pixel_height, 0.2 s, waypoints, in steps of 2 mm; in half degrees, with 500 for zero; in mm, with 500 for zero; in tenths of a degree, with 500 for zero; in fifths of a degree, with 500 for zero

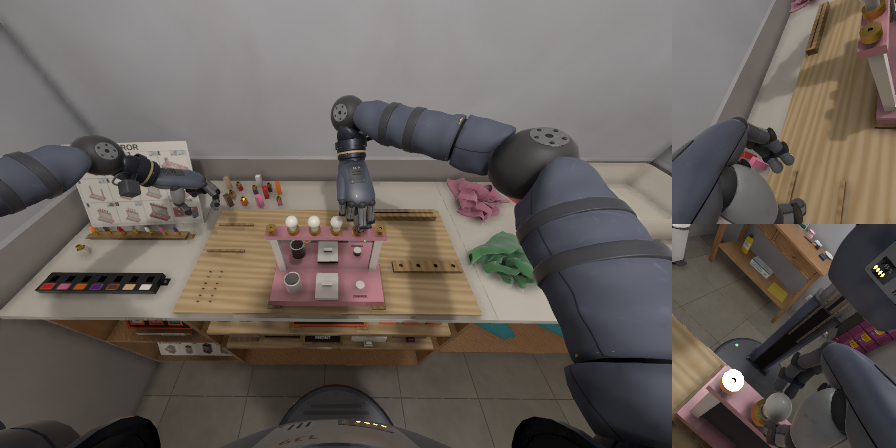R 56 384 362, -1 100 0, 17 0 -99, 30, tips 15 25 124, 24 69 125, 6 69 125, -10 40 66, -22 40 59. L -356 422 435, 0 100 1, -77 0 -64, 35, tips 16 -22 124, 23 -72 125, 6 -72 125, -10 -40 66, -21 -39 59. Base. Head 0 48. Camera 1456, 0 74 67, 100 0 0

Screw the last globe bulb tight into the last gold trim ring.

R359218536501500500499t500500500i500500500m500500500r500500500l501499501 L203208517500500500499t500500500i500500500m500501500r500500499l500500500
